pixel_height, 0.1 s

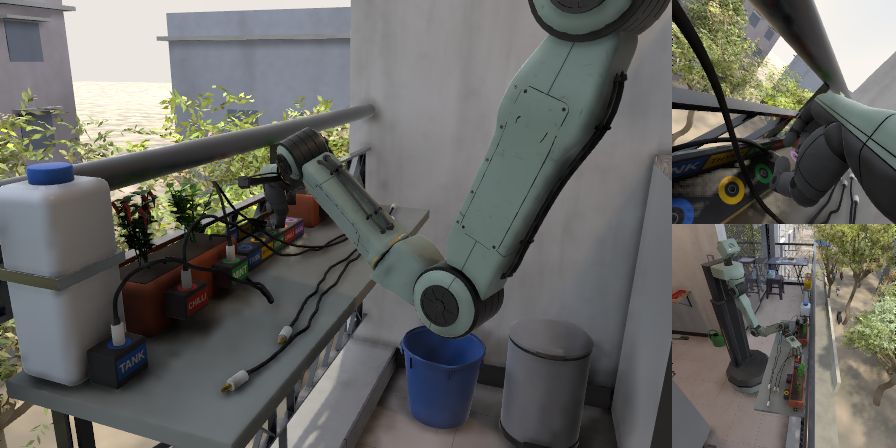R -127 307 1079, -10 92 38, -26 -39 88, 7, tips 22 37 129, 24 76 130, 8 52 90, -13 48 80. Base. Camera 371, 0 28 96, 100 0 0

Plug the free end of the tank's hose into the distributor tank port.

R274216067490512498505t500496500i500504500m500500500r500500500 B500500500
